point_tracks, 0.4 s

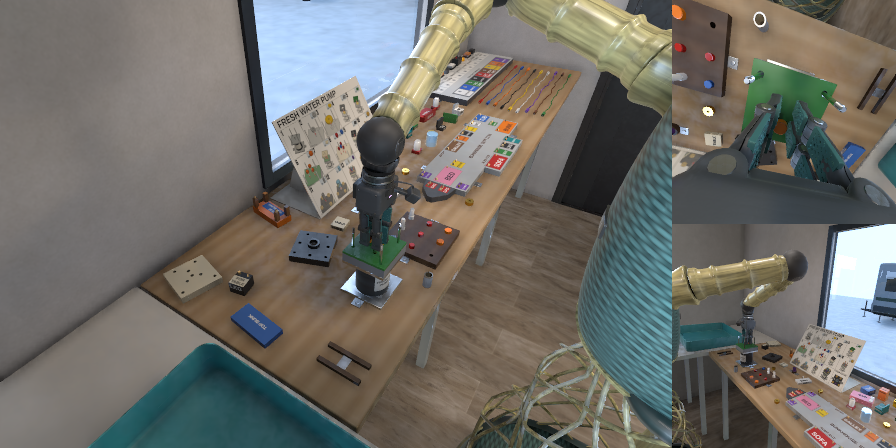R 83 28 909, 1 78 63, -56 52 -64, 17. Base. Camera 744, 0 -78 -63
0: (376.2, 190.2, 0.834)
1: (377.5, 231.3, 0.921)
2: (369.0, 240.6, 0.897)
base: (0.000, 0.000, 0.000)

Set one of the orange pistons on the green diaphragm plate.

0: (375.7, 193.1, 0.837)
1: (376.2, 234.7, 0.922)
2: (369.4, 242.2, 0.903)
